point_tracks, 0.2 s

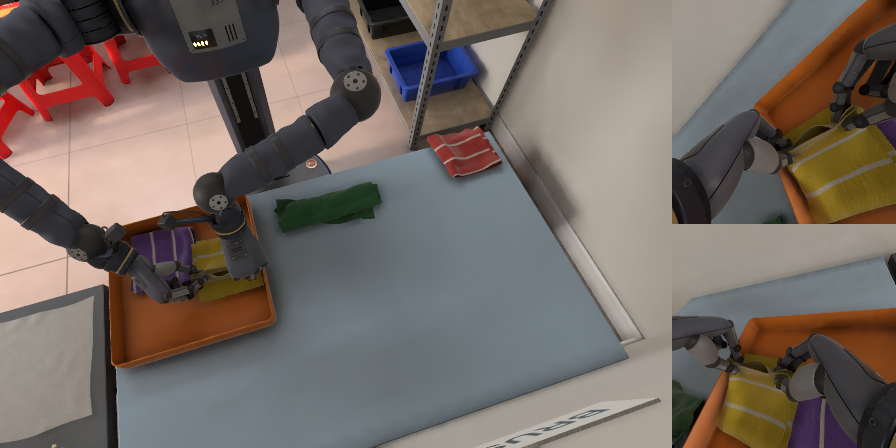R -295 115 845, 73 -6 68, 29 93 -23, 0, tips 16 40 123, 24 53 125, 6 52 124, -10 43 56, -22 42 51. L -194 92 850, 2 23 97, -29 -93 23, 0, tips 16 -36 126, 24 -49 125, 5 -47 125, -10 -43 56, -22 -42 51. Base. Camera 847, -3 -45 -89
0: (139.9, 285.5, 0.764)
1: (198.1, 271.6, 0.848)
2: (200.1, 280.4, 0.843)
3: (0.016, 0.040, 0.123)
4: (0.024, 0.053, 0.125)
5: (0.006, 0.052, 0.124)
6: (-0.010, 0.043, 0.056)
7: (-0.022, 0.042, 0.051)
10: (231.0, 257.2, 0.733)
11: (245.1, 260.8, 0.852)
12: (247.3, 269.6, 0.847)
13: (0.016, -0.036, 0.126)
14: (0.024, -0.049, 0.125)
15: (0.005, -0.047, 0.125)
16: (-0.010, -0.043, 0.056)
17: (-0.022, -0.042, 0.051)
base: (0.000, 0.000, 0.000)

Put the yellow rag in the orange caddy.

0: (141.1, 290.4, 0.767)
1: (198.9, 275.7, 0.851)
2: (200.9, 284.8, 0.846)
3: (0.016, 0.050, 0.119)
4: (0.022, 0.048, 0.122)
5: (0.006, 0.048, 0.122)
6: (-0.010, 0.043, 0.055)
7: (-0.021, 0.041, 0.051)
10: (233.8, 262.6, 0.738)
11: (247.3, 265.1, 0.857)
12: (249.5, 273.8, 0.853)
13: (0.017, -0.057, 0.119)
14: (0.021, -0.040, 0.122)
15: (0.005, -0.039, 0.121)
16: (-0.011, -0.042, 0.056)
17: (-0.021, -0.041, 0.051)
